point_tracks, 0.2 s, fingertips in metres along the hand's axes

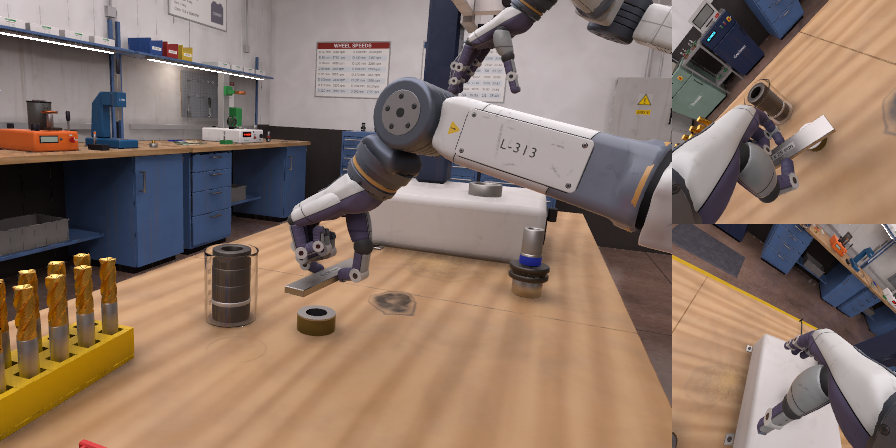R 268 -250 927, -5 98 20, -77 -16 61, 96, tips 15 -12 123, 21 106 124, 4 106 125, -13 107 122, -28 104 102. L -9 68 608, -5 98 20, 85 15 -50, 11, tips 18 -28 107, 18 -64 108, 6 -45 63, -10 -43 56, -22 -42 51. Base. Camera 268, 5 -98 -20
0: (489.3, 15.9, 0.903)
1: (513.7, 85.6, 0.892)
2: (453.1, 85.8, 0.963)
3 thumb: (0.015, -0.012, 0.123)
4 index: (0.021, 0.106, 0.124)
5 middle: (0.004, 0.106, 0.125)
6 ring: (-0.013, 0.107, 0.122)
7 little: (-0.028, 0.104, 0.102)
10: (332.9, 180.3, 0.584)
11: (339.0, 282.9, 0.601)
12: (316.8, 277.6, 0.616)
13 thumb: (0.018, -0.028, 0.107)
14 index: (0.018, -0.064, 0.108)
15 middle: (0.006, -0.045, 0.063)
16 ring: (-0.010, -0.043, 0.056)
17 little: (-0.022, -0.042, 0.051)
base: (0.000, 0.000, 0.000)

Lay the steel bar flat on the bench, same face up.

0: (489.6, 15.8, 0.903)
1: (513.9, 85.5, 0.892)
2: (453.3, 85.7, 0.963)
10: (375.6, 198.7, 0.592)
11: (375.8, 298.7, 0.610)
12: (362.0, 294.6, 0.622)
13 thumb: (0.018, -0.036, 0.103)
14 index: (0.019, -0.055, 0.104)
15 middle: (0.006, -0.044, 0.063)
17 little: (-0.021, -0.042, 0.051)
